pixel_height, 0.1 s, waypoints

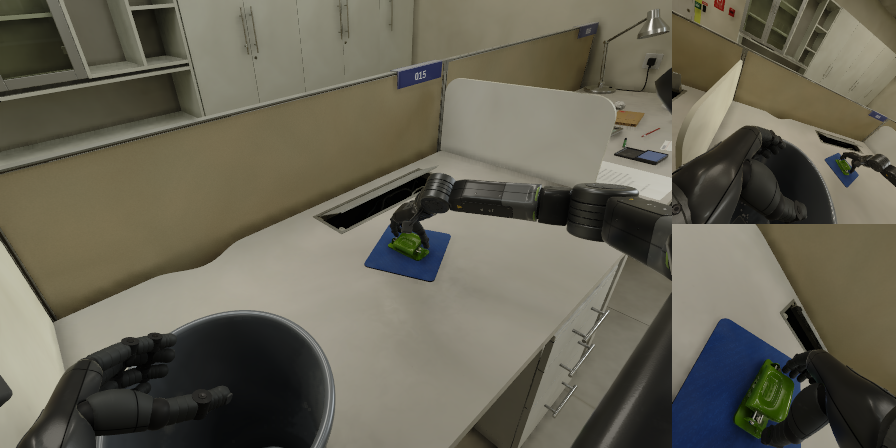R 170 590 868, 24 95 22, -69 1 73, 81, tips 15 -1 125, 21 95 125, 4 95 126, -12 95 122, -28 95 107. L -161 296 232, 59 47 66, 76 -4 -65, 81, tips 15 1 125, 21 -95 126, 4 -94 126, -12 -95 122, -28 -96 107. Camera 633, -3 52 85, 100 6 0

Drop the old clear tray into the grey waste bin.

R410234051500500500501t500500500i500500500m500500500r500500500l500500500 L187370337501500499501t500500500i500501500m500500500r500500500l500500500
